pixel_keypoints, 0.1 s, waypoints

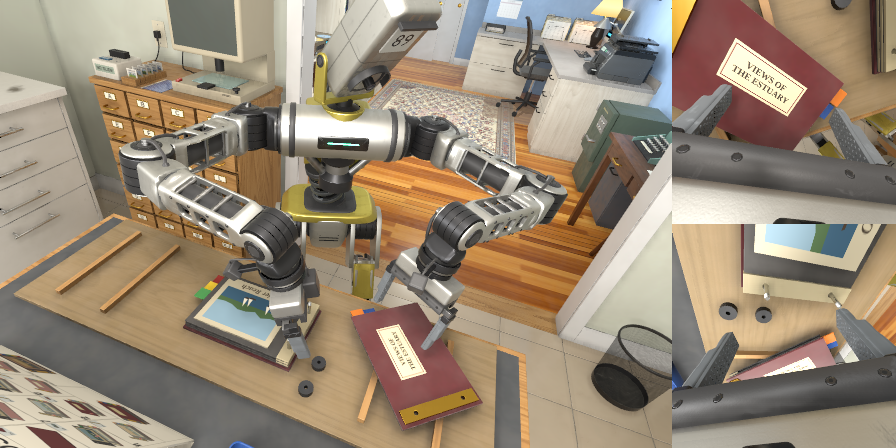R -57 168 653, 16 73 66, -6 -66 75, 110. L 123 172 682, -32 81 49, -64 -57 52, 110. Base. Camera 626, 9 -80 -59

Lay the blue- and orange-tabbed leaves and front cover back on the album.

R466592480487708481481610484 L616570501559606502609684494 B500500500
